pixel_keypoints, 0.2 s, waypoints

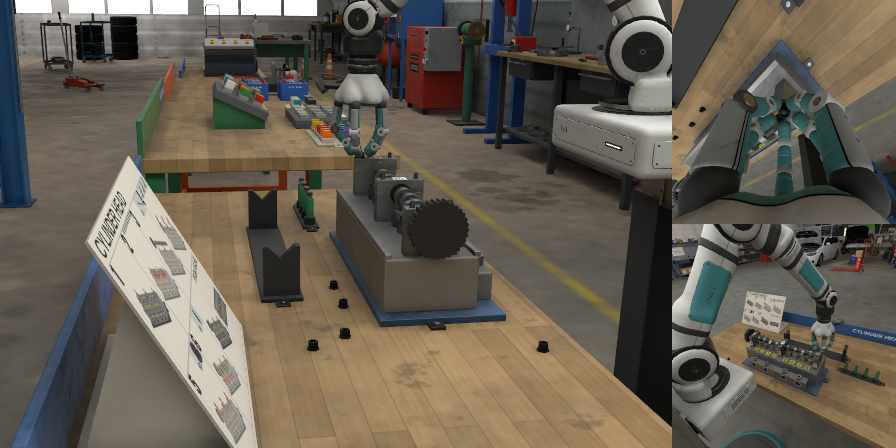R 50 -151 1591, -1 97 26, 100 1 2, 22, tips 0 -19 146, 19 -7 147, 11 15 146, -10 16 147, -18 -5 147. Base. Camera 466, 1 -96 -26

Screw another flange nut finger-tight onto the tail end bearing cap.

R524285494511376494535376495t500500500i500501500m500501500r499500500l499500500 B500500500
